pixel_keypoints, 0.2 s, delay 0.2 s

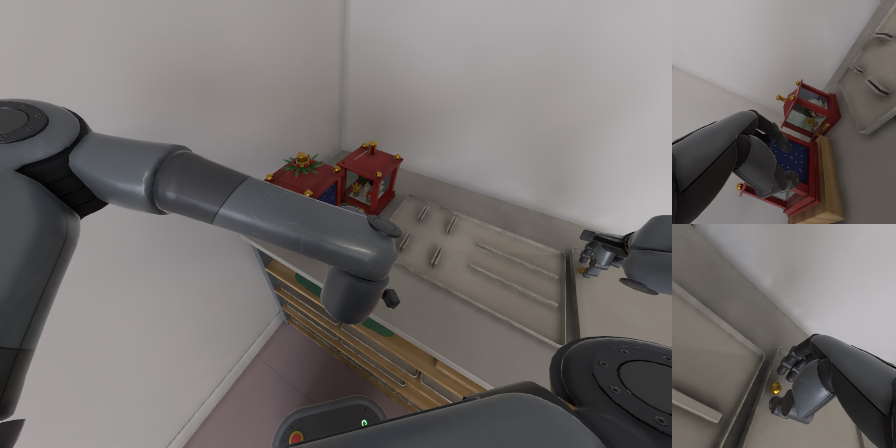R 645 108 571, 10 75 66, 64 -56 53, 32, tips 16 22 123, 26 71 125, 6 71 124, -13 40 67. L 10 17 503, -32 12 94, -34 91 -23, 17, tips 17 -23 124, 25 -69 125, 6 -44 75, -13 -40 67. Base. Camera 521, 0 -69 -72

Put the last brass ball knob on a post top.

R779516520745574522745557514t500503500i500497500m500498500r500500499 L527501499501519501505500498t500500499i500500500m500500500r500501500 B500500500
